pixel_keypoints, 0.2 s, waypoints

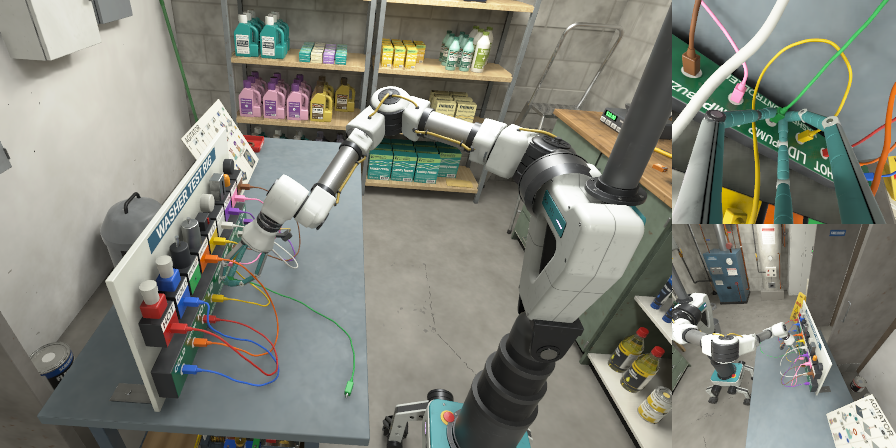R -271 146 994, -55 72 43, 11 57 -81, 4, tips 0 -19 196, 2 2 199, -4 1 200. Base. Camera 783, 6 -82 -57

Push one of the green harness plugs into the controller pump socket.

R413535501394565528390603472t500537484i450471462m552471461 B500500500
